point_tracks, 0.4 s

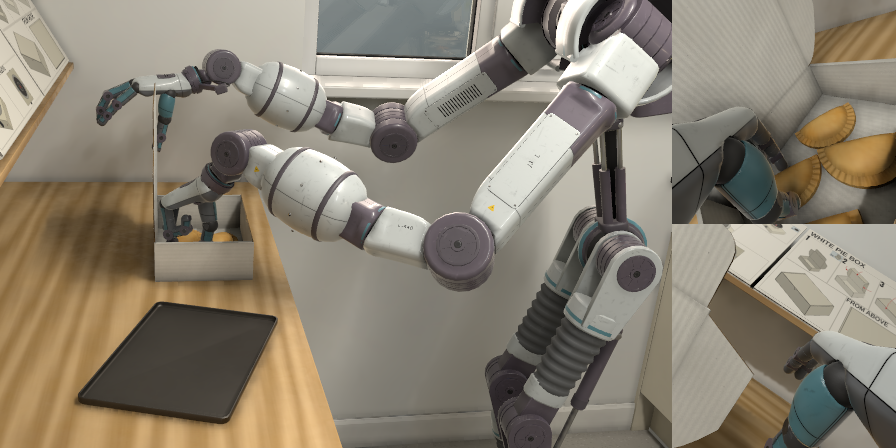R -459 -209 1808, -50 86 13, -80 -40 -44, 113, tips 22 -9 153, 30 124 155, 6 125 154. L -296 50 1606, -7 94 34, 95 16 -26, 19, tips 22 -30 153, 23 -83 155, 9 -56 78. Base. Camera 1507, 6 -94 -34
0: (155.1, 82.6, 1.792)
1: (156.6, 142.8, 1.838)
2: (102.3, 116.1, 1.779)
3: (0.022, -0.009, 0.153)
4: (0.030, 0.124, 0.155)
5: (0.006, 0.125, 0.154)
10: (186.6, 190.6, 1.565)
11: (195.3, 249.6, 1.601)
12: (177.4, 246.2, 1.612)
13: (0.022, -0.030, 0.153)
14: (0.023, -0.083, 0.155)
15: (0.009, -0.056, 0.078)
base: (0.000, 0.000, 0.000)

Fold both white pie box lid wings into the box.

0: (155.5, 84.1, 1.785)
1: (150.6, 141.5, 1.823)
2: (109.0, 121.0, 1.778)
3: (0.022, 0.008, 0.154)
4: (0.030, 0.108, 0.155)
5: (0.006, 0.107, 0.154)
10: (186.8, 168.5, 1.549)
11: (197.6, 229.0, 1.584)
12: (175.4, 224.9, 1.597)
13: (0.022, -0.023, 0.153)
14: (0.022, -0.092, 0.155)
15: (0.009, -0.055, 0.086)
